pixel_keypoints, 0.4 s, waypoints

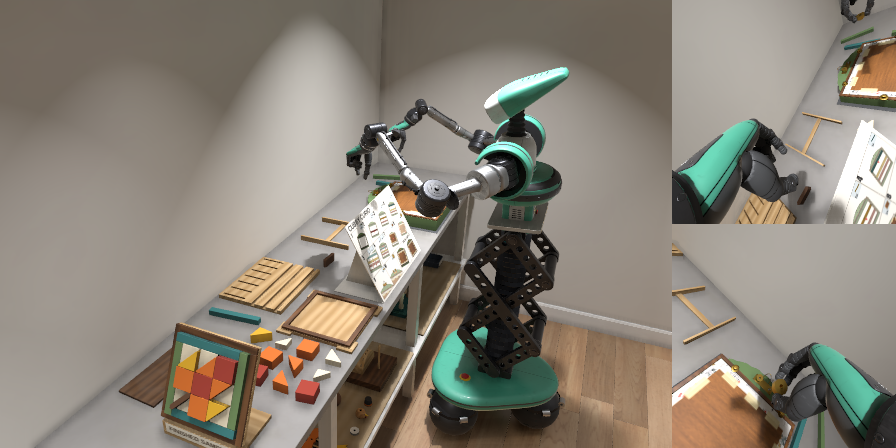R 270 -338 2535, 1 90 43, -97 -9 21, 17, tips 15 29 124, 24 62 125, 6 62 125, -10 43 56, -22 42 51. L 96 -188 2096, 0 90 43, 52 37 -77, 20, tips 15 -22 124, 15 -71 125, 6 -43 74, -10 -41 66, -21 -39 60. Base. Camera 1089, 0 -90 -43

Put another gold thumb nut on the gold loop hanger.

R546385547547421549543421544t501511497i499492497m500496498r500500500l501499501 L525378500526425502523423498t500500500i500500500m500500500r500500499l500500500
